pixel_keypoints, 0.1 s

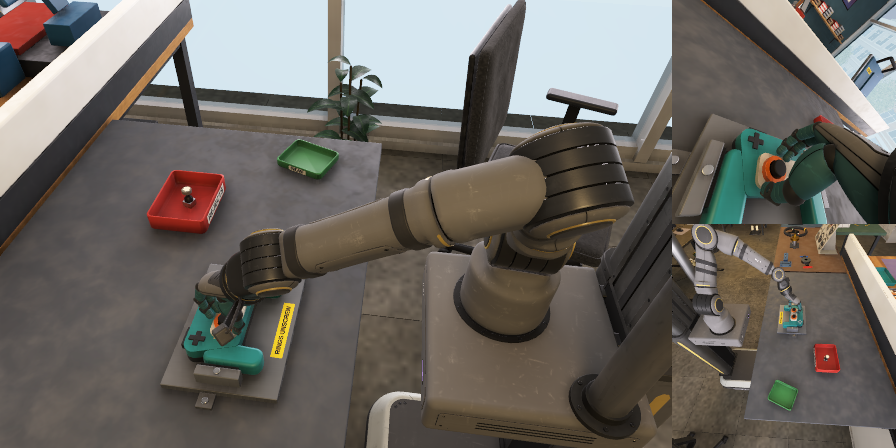R -163 138 742, 0 72 70, -77 -44 46, 38, tips 13 14 104, 20 65 105, 5 64 105. Base. Camera 1560, 1 -72 -70

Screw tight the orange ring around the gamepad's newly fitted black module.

R376563498409648510369636487t500500500i500500500 B500500500
